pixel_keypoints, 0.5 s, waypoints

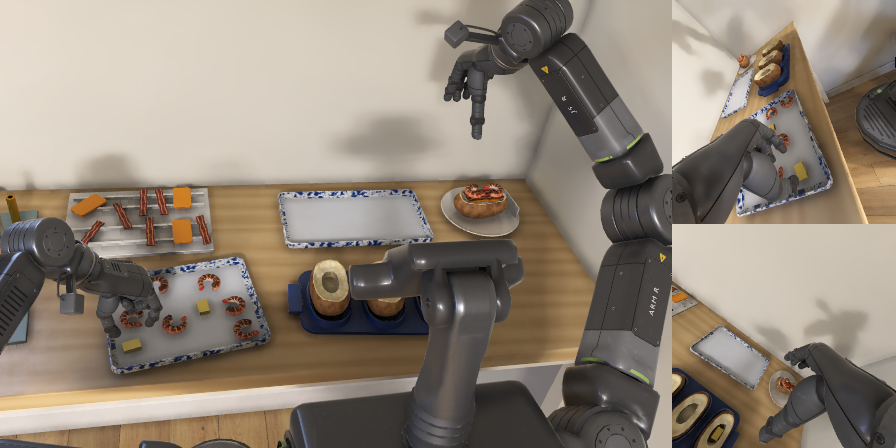R 206 -180 1050, -11 77 63, -20 -64 74, 96, tips 15 -12 123, 21 106 124, 4 106 125, -13 107 122, -28 104 102. L -323 161 1034, -11 76 64, -87 23 -43, 23, tips 15 -21 125, 15 -73 125, 6 -43 74, -10 -40 66, -21 -39 60. Base. Camera 1732, 11 -77 -63

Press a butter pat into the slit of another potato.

R644228500639361500614306500 L289580510285664510309654507t500500500i500500500m500500500r500500500l500500500 B500500500
